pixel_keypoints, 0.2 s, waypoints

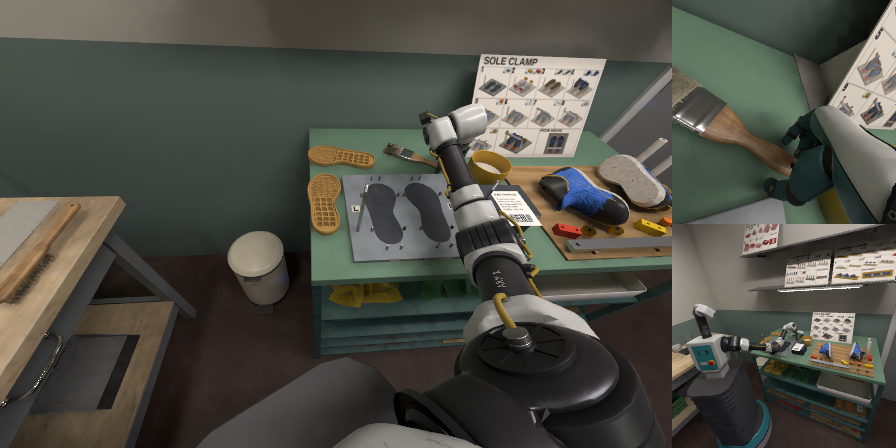R 338 -191 799, -6 63 78, 49 -66 57, 31, tips 15 15 124, 15 78 125, 6 43 74, -10 41 66, -21 39 59. Base. Head -30 45. Camera 496, 5 -63 -77

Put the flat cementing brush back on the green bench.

R619360503600419499605404506t500500500i500500500m500500500r500500500l500500499 B500500500 E501500
